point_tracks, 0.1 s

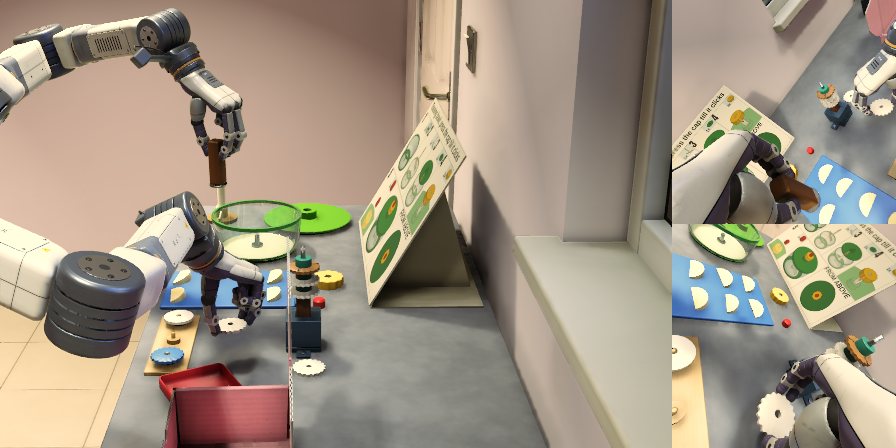R -164 151 1569, 0 94 34, 69 -25 68, 45, tips 15 17 125, 23 77 126, 6 77 125, -10 41 59, -22 41 53. L -207 -129 1748, 0 94 34, -92 -13 38, 18, tips 14 -30 124, 23 -63 125, 7 -63 125, -10 -43 56, -22 -42 51. Base. Camera 736, 0 -94 -34
0: (227.1, 248.0, 1.528)
1: (213.7, 326.3, 1.547)
2: (245.6, 313.3, 1.592)
3: (0.015, 0.017, 0.125)
4: (0.023, 0.077, 0.126)
5: (0.006, 0.077, 0.125)
6: (-0.010, 0.041, 0.059)
7: (-0.022, 0.041, 0.053)
10: (212.7, 80.7, 1.708)
11: (206.3, 147.8, 1.756)
12: (225.3, 150.1, 1.741)
13: (0.014, -0.030, 0.124)
14: (0.023, -0.063, 0.125)
15: (0.007, -0.063, 0.125)
16: (-0.010, -0.043, 0.056)
17: (-0.022, -0.042, 0.051)
base: (0.000, 0.000, 0.000)

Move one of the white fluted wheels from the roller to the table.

0: (227.7, 262.7, 1.537)
1: (218.9, 339.2, 1.559)
2: (241.7, 328.1, 1.596)
3: (0.015, 0.022, 0.124)
4: (0.023, 0.074, 0.125)
5: (0.006, 0.075, 0.125)
6: (-0.011, 0.042, 0.059)
7: (-0.021, 0.040, 0.054)
10: (212.8, 80.6, 1.708)
11: (210.0, 148.1, 1.753)
12: (221.6, 149.5, 1.744)
13: (0.016, -0.048, 0.118)
14: (0.022, -0.052, 0.122)
15: (0.005, -0.055, 0.122)
